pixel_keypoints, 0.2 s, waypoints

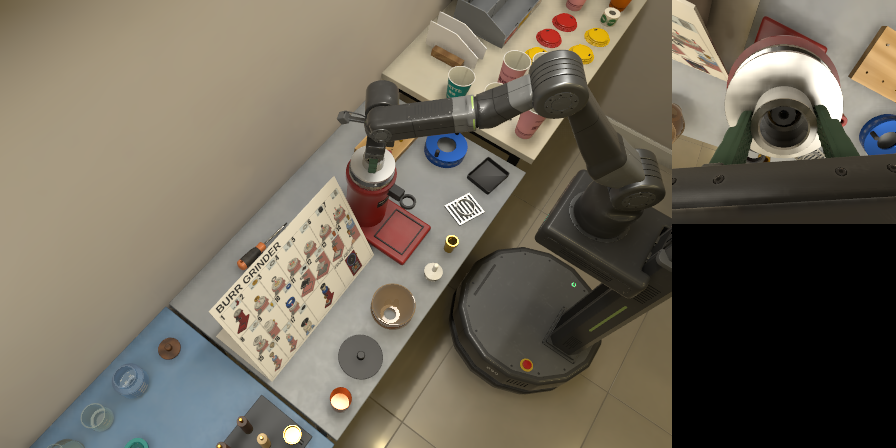R 99 -172 1405, -2 47 88, 13 -87 47, 57. Base. Camera 1450, 3 -47 -88

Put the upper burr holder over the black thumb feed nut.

R540359501535421499538382502 B500499500
